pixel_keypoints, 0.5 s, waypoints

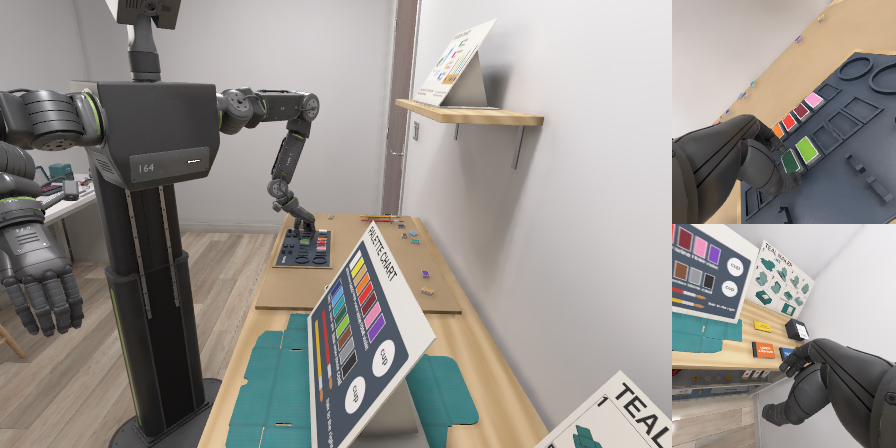R -349 113 478, -3 93 36, 78 25 -58, 47, tips 13 9 104, 18 69 105, 3 69 105, -11 69 102, -23 71 92. L -110 48 1352, -2 94 35, -100 -2 1, 15, tips 13 -20 104, 13 -57 105, 6 -37 53, -9 -36 47, -18 -35 43. Base. Camera 563, 3 -93 -36

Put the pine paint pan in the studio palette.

R204499499219617497236644503t500500500m500500500r500501500l500500500 L469472500466519500472519501t500491498i501510498m500500501r500500500l500500500 B500500500
